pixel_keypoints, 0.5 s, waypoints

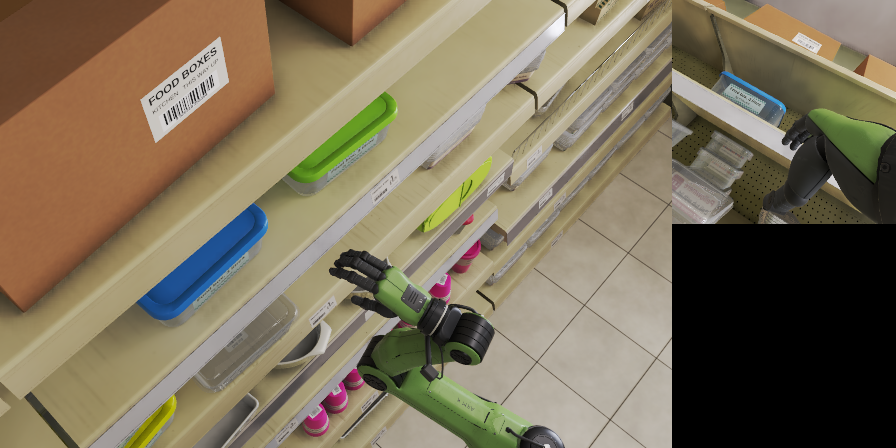R 21 105 1259, -79 -15 60, -38 -65 -66, 74, tips 15 2 124, 21 91 126, 4 91 125, -12 92 122. Camera 1579, -1 -52 -86

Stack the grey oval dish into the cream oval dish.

R564658588520656583500612584t500500500i500500500m500500500r500500500
